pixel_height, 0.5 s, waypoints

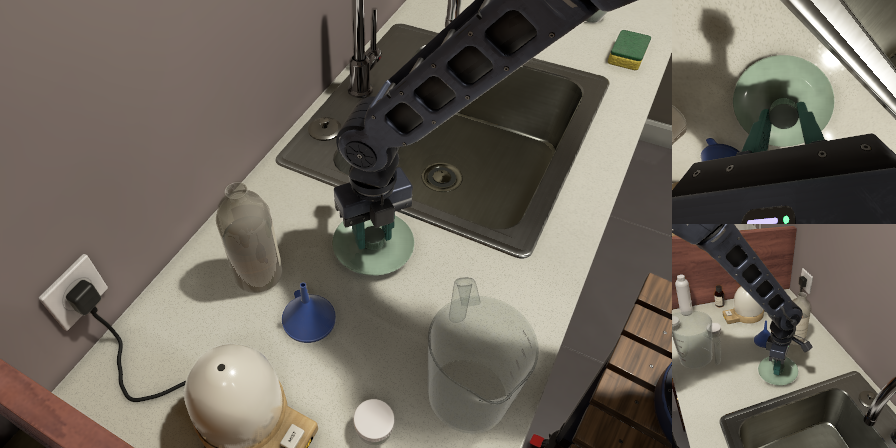R 20 769 605, 0 100 0, 94 0 35, 37. Camera 801, -4 77 64, 100 5 0

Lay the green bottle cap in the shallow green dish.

R372240018500500500516
